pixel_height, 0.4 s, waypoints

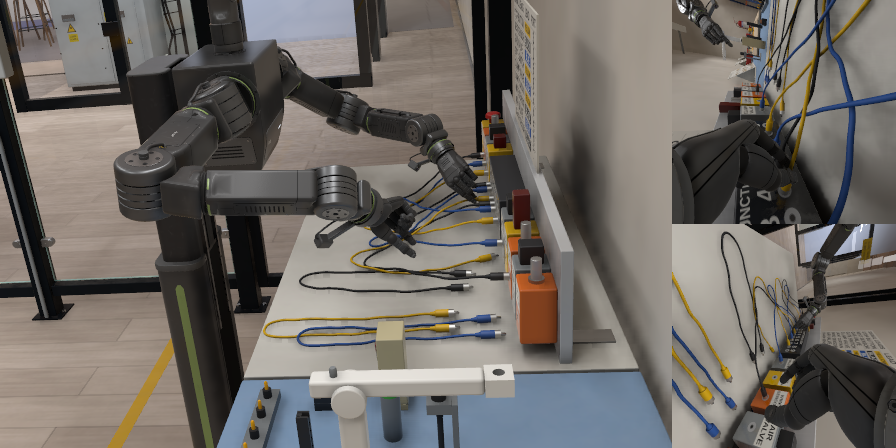R 72 550 1226, 64 76 -4, 11 -3 99, 20, tips 13 17 105, 13 62 106, 5 37 62, -8 34 55, -18 32 50. L 250 657 1696, 64 77 -9, 11 3 99, 0, tips 11 -31 105, 15 -44 106, 5 -38 52, -9 -36 47, -18 -35 43. Base. Camera 721, -4 38 93, 100 10 0

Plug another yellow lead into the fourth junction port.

R409245171500500500499t500499500i500500500m500500500l500500500 L468196068500500500511t501513500i498484500m500501509r500503506l501503505 B500500500
